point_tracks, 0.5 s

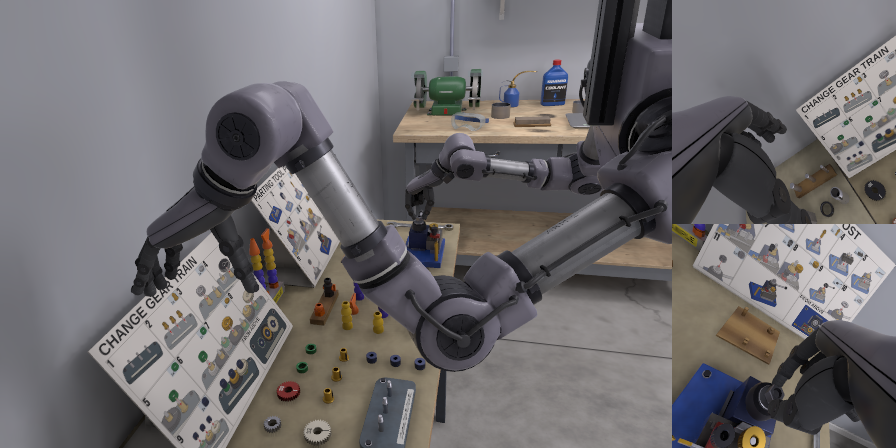R 239 -26 1432, 8 89 45, -92 -12 39, 4, tips 14 34 124, 22 60 125, 5 45 63, -12 43 56, -28 40 51. L -158 68 611, 8 89 45, 96 5 -28, 96, tips 15 12 123, 26 -105 124, 5 -106 125, -16 -106 122, -40 -102 103. Base. Camera 759, -8 -89 -45
0: (418.4, 174.8, 1.378)
1: (422.5, 214.4, 1.427)
2: (414.5, 213.5, 1.436)
3: (0.014, 0.034, 0.124)
4: (0.022, 0.060, 0.125)
5: (0.005, 0.045, 0.063)
6: (-0.012, 0.043, 0.056)
7: (-0.028, 0.040, 0.051)
10: (184.0, 188.0, 0.557)
11: (248.5, 282.5, 0.595)
12: (164.5, 274.4, 0.628)
13: (0.015, 0.012, 0.123)
14: (0.026, -0.105, 0.124)
15: (0.005, -0.106, 0.125)
16: (-0.016, -0.106, 0.122)
17: (-0.040, -0.102, 0.103)
base: (0.000, 0.000, 0.000)

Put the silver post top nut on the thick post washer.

0: (417.9, 174.7, 1.378)
1: (422.6, 214.0, 1.429)
2: (413.9, 213.5, 1.436)
3: (0.014, 0.033, 0.124)
4: (0.022, 0.061, 0.125)
7: (-0.028, 0.041, 0.051)
10: (183.9, 187.9, 0.557)
11: (248.5, 282.4, 0.595)
12: (164.5, 274.3, 0.628)
